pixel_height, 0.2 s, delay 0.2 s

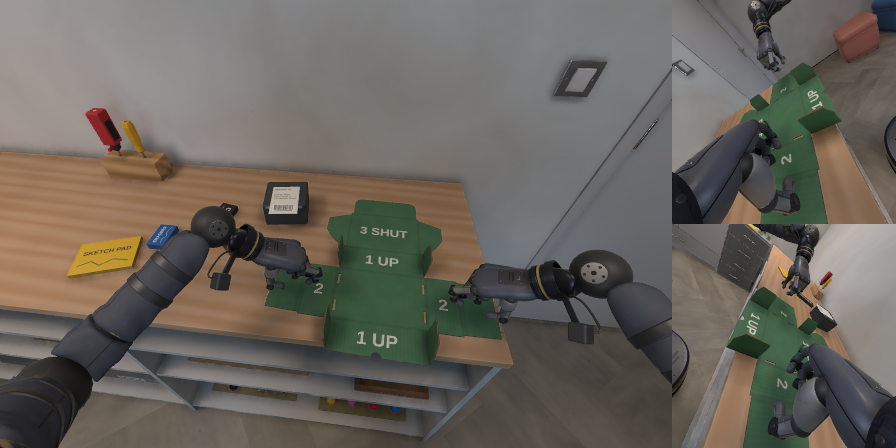R 276 556 310, -11 99 5, -90 -12 41, 28, tips 16 17 106, 16 77 108, 6 43 74, -10 40 66, -21 39 60. L -86 557 369, 12 99 2, -99 12 -10, 28, tips 16 -17 107, 16 -77 108, 6 -44 74, -10 -40 66, -21 -39 60. Base. Camera 622, 0 71 71, 100 0 0

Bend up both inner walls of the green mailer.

R490312022500470500501t500500500i500500500m500501500r500500500l500500500 L276282021500529500501t500501500i500500500m500500501r500500500l500500501 B500500500
